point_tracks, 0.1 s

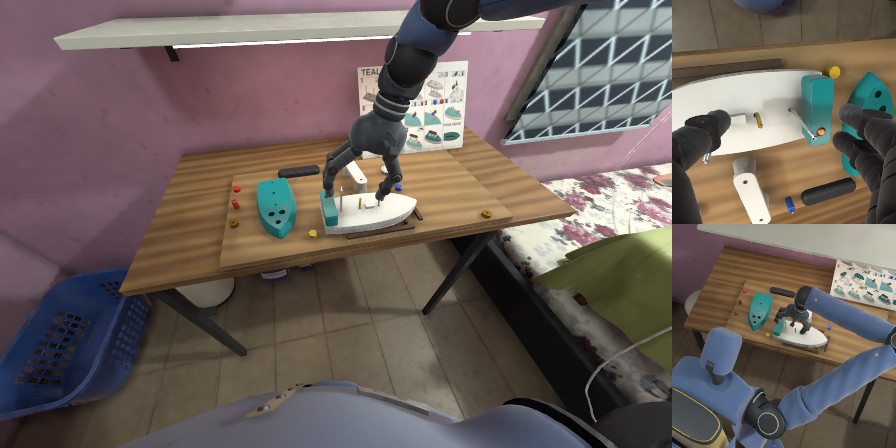R 48 -82 529, -25 65 71, -97 -12 -23, 104, tips 0 -64 177, 15 62 178, -15 62 178. Base. Head 3 48. Camera 478, 0 -67 -74
0: (374.5, 141.8, 0.443)
1: (379.4, 192.2, 0.543)
2: (329.8, 183.9, 0.514)
3: (0.000, -0.064, 0.177)
4: (0.015, 0.062, 0.178)
5: (-0.015, 0.062, 0.178)
base: (0.000, 0.000, 0.000)
head: (0.045, 0.837)

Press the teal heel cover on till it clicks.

0: (372.5, 155.2, 0.465)
1: (377.6, 201.1, 0.565)
2: (329.8, 193.7, 0.537)
head: (0.045, 0.836)
